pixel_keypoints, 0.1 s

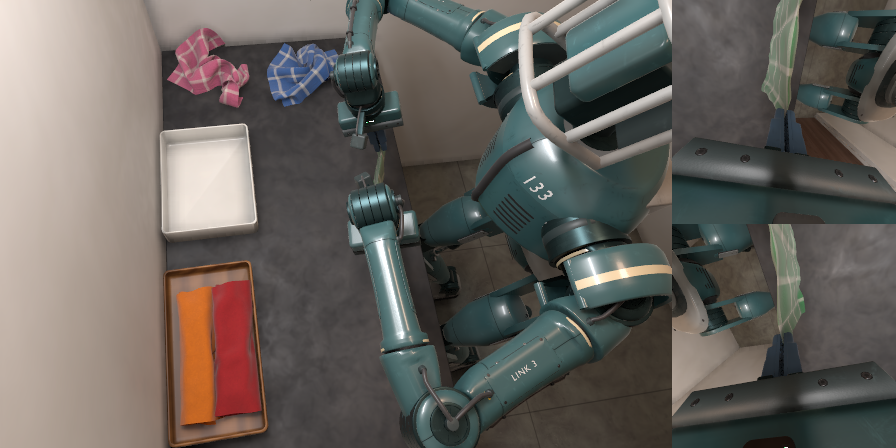R 87 -158 1029, 26 43 87, -97 16 20, 3. L 101 49 937, 23 35 91, 97 -16 -19, 3. Camera 1063, 6 -42 -91

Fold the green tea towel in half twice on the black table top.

R530324500547378501539381499 L548505501562537501553540500
